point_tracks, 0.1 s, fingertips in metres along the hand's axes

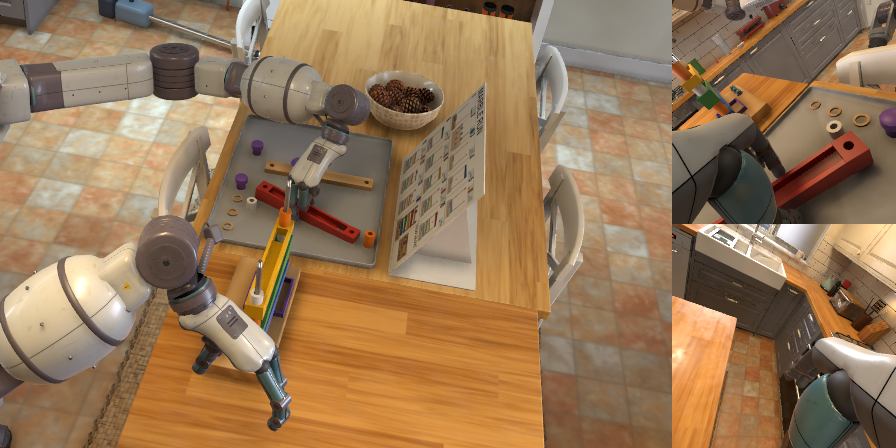R -140 239 1317, -12 75 66, 84 42 -33, 119, tips 21 -14 152, 30 130 154, 6 130 155. L -74 -41 2047, -12 75 65, 48 -53 70, 27, tips 22 -27 153, 22 -93 154, 9 -54 83. Base. Camera 1345, 12 -75 -65
0: (243.3, 332.4, 1.238)
1: (200.9, 364.6, 1.339)
2: (278.2, 410.6, 1.294)
3 thumb: (0.021, -0.014, 0.152)
4 index: (0.030, 0.130, 0.154)
5 middle: (0.006, 0.130, 0.155)
10: (307.3, 163.3, 1.968)
11: (307.4, 199.8, 2.063)
12: (297.0, 210.5, 2.030)
13 thumb: (0.022, -0.027, 0.153)
14 index: (0.022, -0.093, 0.154)
15 middle: (0.009, -0.054, 0.083)
base: (0.000, 0.000, 0.000)

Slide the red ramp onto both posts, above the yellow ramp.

0: (243.1, 332.6, 1.238)
1: (200.8, 364.7, 1.339)
2: (278.1, 410.7, 1.294)
10: (307.4, 162.9, 1.967)
11: (307.7, 199.2, 2.063)
12: (296.8, 210.4, 2.029)
13 thumb: (0.022, -0.024, 0.153)
14 index: (0.022, -0.092, 0.154)
15 middle: (0.009, -0.054, 0.091)
